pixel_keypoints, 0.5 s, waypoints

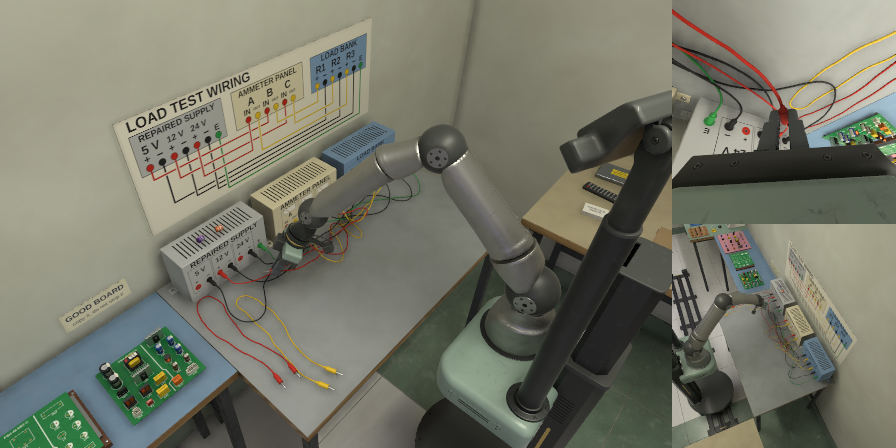R -164 121 1306, -49 66 57, 2 66 -75, 11. Base. Camera 1868, -1 -74 -67

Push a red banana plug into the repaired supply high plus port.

R427533524418554540413560549 B500500500
